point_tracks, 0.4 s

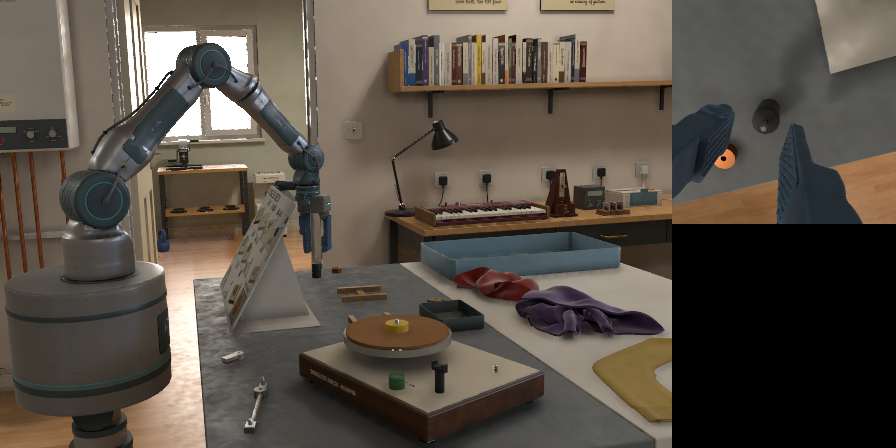R -72 67 1922, 3 99 16, -94 -2 35, 39. Base. Camera 460, -3 -99 -16
0: (307.0, 204.2, 1.903)
1: (318.6, 247.7, 1.912)
2: (299.0, 246.9, 1.933)
base: (0.000, 0.000, 0.000)

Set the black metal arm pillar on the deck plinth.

0: (307.9, 214.0, 1.906)
1: (319.7, 257.4, 1.915)
2: (300.1, 256.6, 1.935)
